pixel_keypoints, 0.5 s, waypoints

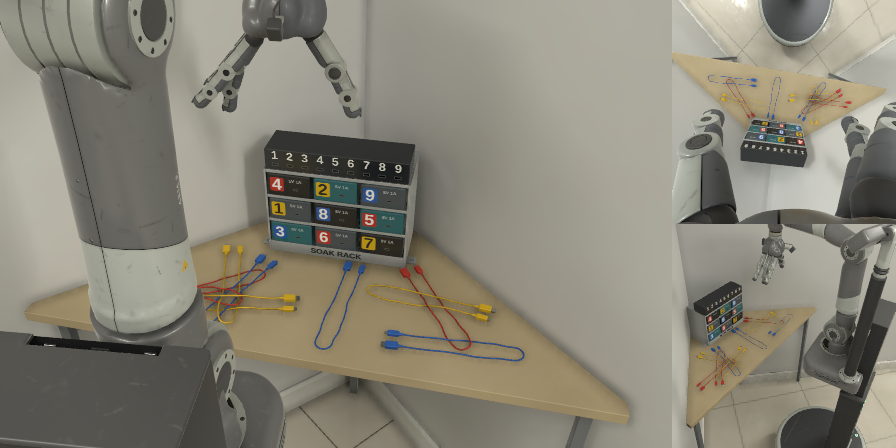R -68 -179 926, 1 81 59, -99 -6 10, 152, tips 0 -93 176, 30 123 159, 0 90 178, -30 123 159. Base. Camera 955, -1 -81 -59

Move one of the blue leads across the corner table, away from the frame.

R449193506511320505396312504t500500500i500503497r500503497 B531500499
